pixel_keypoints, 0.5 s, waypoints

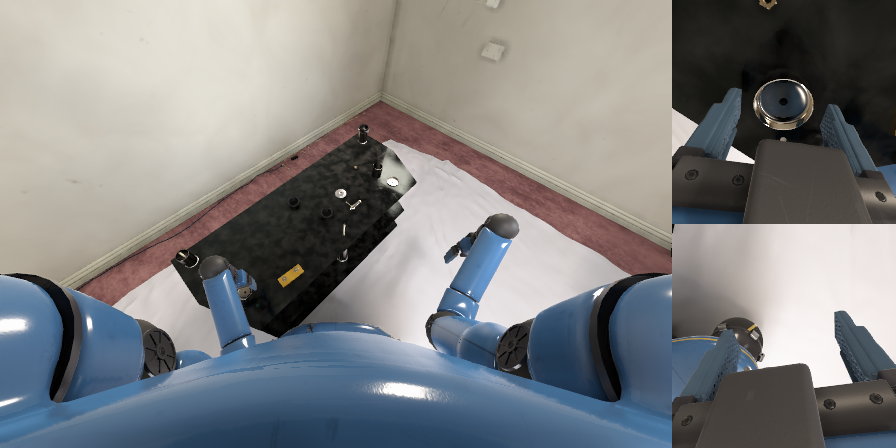R 450 125 801, 0 52 85, 100 0 0, 94. L -352 245 840, 0 52 85, 96 -24 14, 80. Base. Head 0 58. Camera 1318, 0 -52 -85

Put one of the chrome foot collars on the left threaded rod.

R642528501608551501640550501 L395585521 B500500500 E505500
